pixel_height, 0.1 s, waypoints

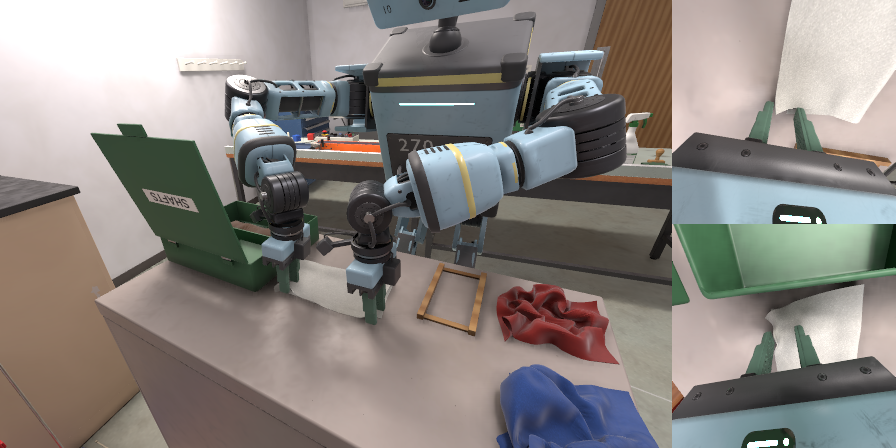R -121 397 542, -8 100 4, 39 0 92, 30. L 54 398 442, 5 100 -2, 49 -1 87, 30. Base. Camera 420, -2 44 90, 100 5 0

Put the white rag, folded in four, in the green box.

R288277032500499499504 L374305032500500500504 B500500500
